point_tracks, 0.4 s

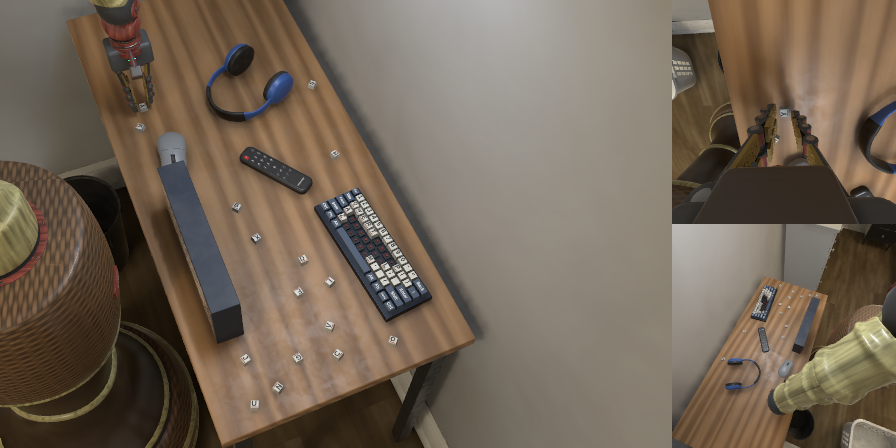R -442 -286 1739, -5 52 85, 92 -32 25, 24. Base. Camera 1401, 5 -52 -85
0: (130.1, 59.3, 1.637)
1: (129.9, 99.1, 1.734)
2: (149.0, 93.7, 1.745)
base: (0.000, 0.000, 0.000)

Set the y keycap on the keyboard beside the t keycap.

0: (131.4, 63.4, 1.649)
1: (133.2, 102.2, 1.747)
2: (147.8, 98.0, 1.756)
